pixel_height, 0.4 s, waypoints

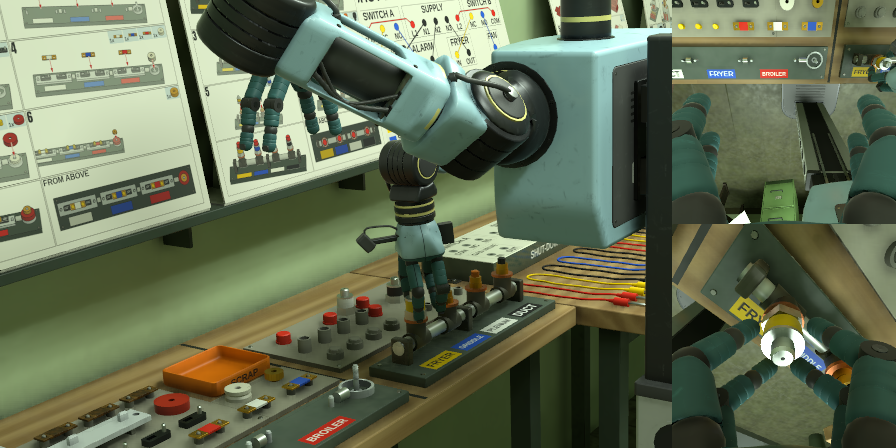R 108 512 1610, 8 100 1, -14 0 99, 36, tips 18 -26 131, 19 26 132, -19 13 128, -19 -13 128. L -67 209 1403, 0 100 0, 60 0 80, 112, tips 19 66 131, 19 -66 131, -19 -66 131, -19 66 131. Base. Camera 597, -1 23 97, 100 5 0

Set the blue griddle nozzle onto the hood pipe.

R425292104500500500502t500500500i500502499m500513504r500487504 L291132388 B500500500
